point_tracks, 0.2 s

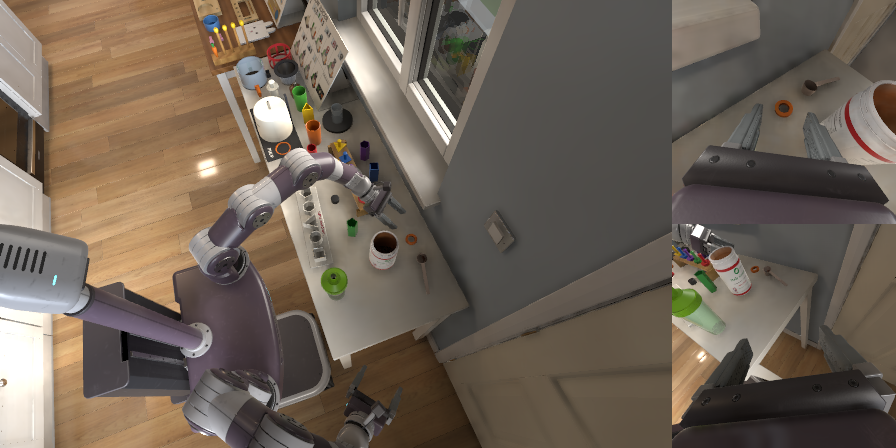R 116 418 947, 44 -39 80, 86 44 -26, 94. L 213 -19 1252, 74 61 30, -50 79 -35, 58. Base. Camera 1228, -5 -43 -90
0: (361.6, 419.4, 0.850)
1: (360.2, 369.5, 0.962)
2: (398.7, 393.6, 0.932)
10: (371.7, 195.8, 1.215)
11: (390.9, 226.3, 1.238)
12: (400.9, 208.8, 1.265)
base: (0.000, 0.000, 0.000)

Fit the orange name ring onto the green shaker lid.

0: (361.8, 419.3, 0.851)
1: (360.3, 369.5, 0.962)
2: (398.8, 393.6, 0.933)
10: (380.8, 205.8, 1.231)
11: (399.6, 235.6, 1.254)
12: (409.2, 218.0, 1.282)
